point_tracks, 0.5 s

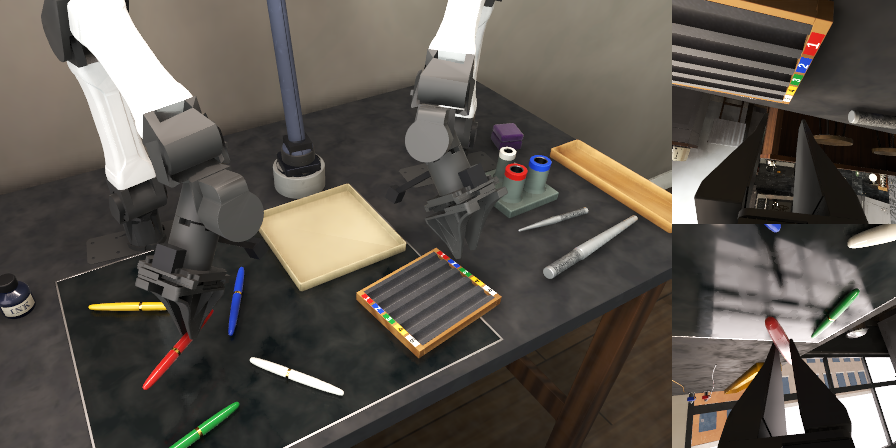R -190 137 736, -26 96 7, 90 27 -35, 11. L 195 36 863, 41 91 6, 80 -39 45, 30. Camera 645, -1 -77 -64
0: (212.7, 239.4, 0.728)
1: (180.1, 323.6, 0.741)
2: (199.6, 331.7, 0.731)
10: (430.9, 174.6, 0.857)
11: (473.6, 239.7, 0.875)
12: (450.8, 253.1, 0.852)

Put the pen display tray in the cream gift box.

0: (212.8, 239.5, 0.728)
1: (183.3, 325.0, 0.740)
2: (196.5, 330.6, 0.732)
10: (432.9, 191.2, 0.879)
11: (475.2, 253.9, 0.898)
12: (452.1, 267.9, 0.874)
